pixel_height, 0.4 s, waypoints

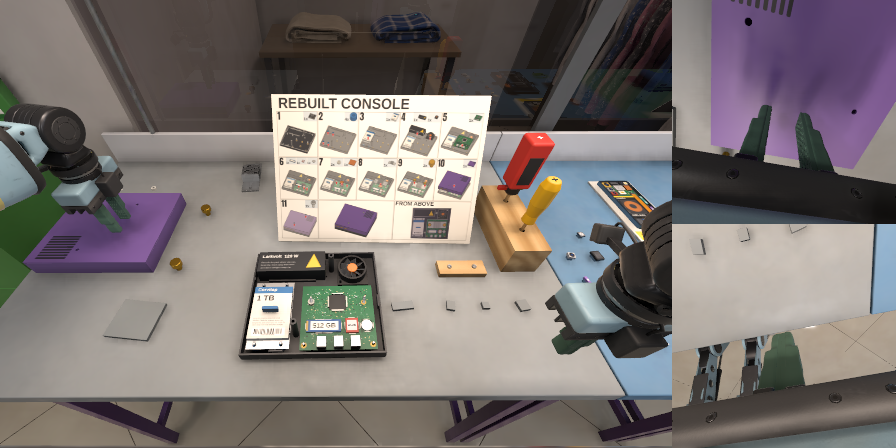R 309 409 158, 0 100 1, 100 0 2, 0. L -448 452 429, 0 100 0, 0 0 100, 27. Base. Head 0 47. Camera 522, 0 73 68, 100 0 0

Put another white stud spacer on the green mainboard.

R563340112500500500502 L119219067499500500500 B583514500
